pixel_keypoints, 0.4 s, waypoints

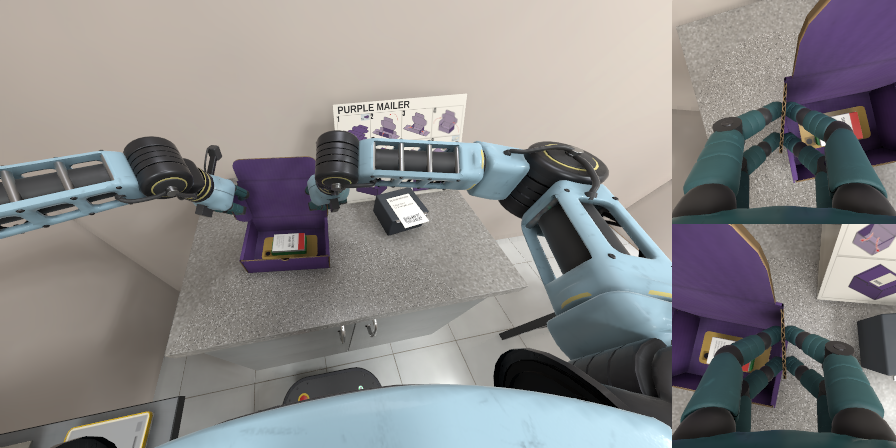R -28 -61 554, -14 15 98, 96 -21 17, 0, tips 18 -7 131, 19 6 131, -19 7 131, -19 -7 130. L -243 -48 545, 6 15 99, 99 11 -8, 0, tips 19 7 131, 19 -7 131, -19 -9 131, -19 5 130. Base. Camera 565, 0 -61 -79

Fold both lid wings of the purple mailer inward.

R470439497477461504485463494t500511495i500484492m500484493r500512494 L394445507412467507403469497t500489495i500516492m500515492r500487493 B500500500
